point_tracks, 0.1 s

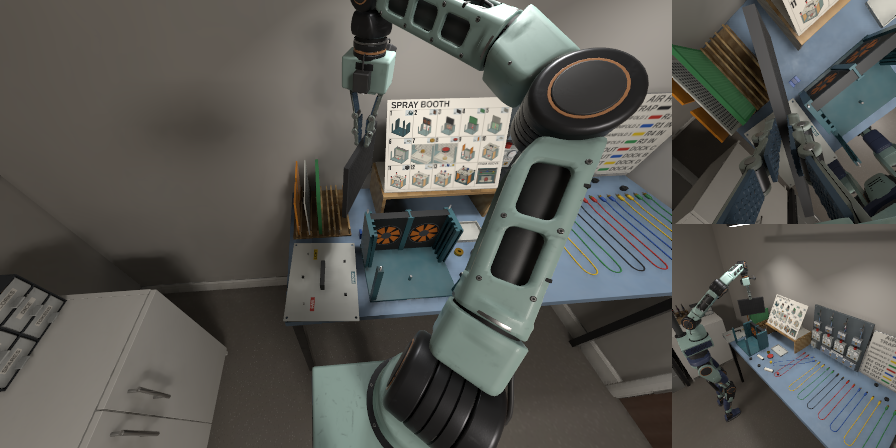R 68 -220 617, 2 61 79, 93 28 -24, 11. Base. Head -5 49. Camera 728, 0 -66 -75
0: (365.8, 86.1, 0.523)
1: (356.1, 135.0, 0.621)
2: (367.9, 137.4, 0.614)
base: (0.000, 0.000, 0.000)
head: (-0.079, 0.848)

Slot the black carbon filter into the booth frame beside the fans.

0: (390.3, 90.1, 0.507)
1: (380.1, 139.9, 0.605)
2: (386.9, 142.7, 0.596)
head: (-0.076, 0.846)
